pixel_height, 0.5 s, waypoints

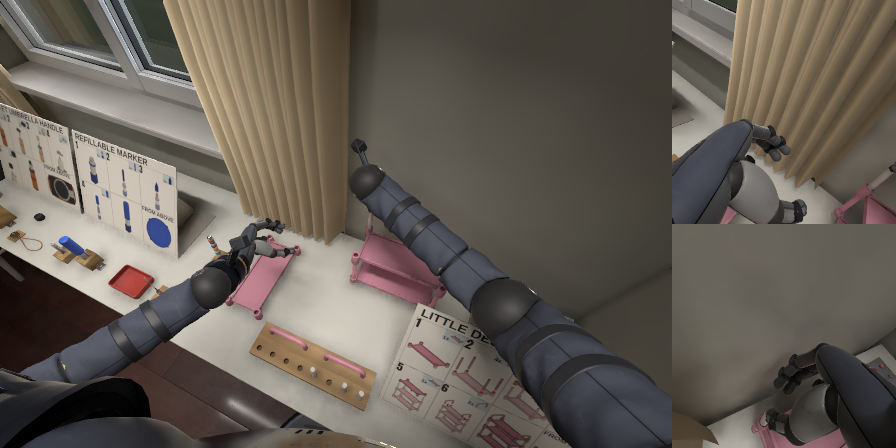R 114 610 504, -22 94 26, 94 14 31, 24, tips 17 27 124, 24 67 125, 7 66 125, -10 40 66, -21 39 60. L -123 599 401, 73 57 38, 45 1 -89, 55, tips 15 -12 125, 24 -82 125, 6 -82 125, -10 -40 66, -21 -39 60. Base. Camera 847, 0 80 60, 100 0 0

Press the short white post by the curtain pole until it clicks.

R379207241499500499501t497500500i500500500m500500500r500500499l500500500 L283238247500500500499t500500500i500501500m500500500r500500500l501500500 B500500500
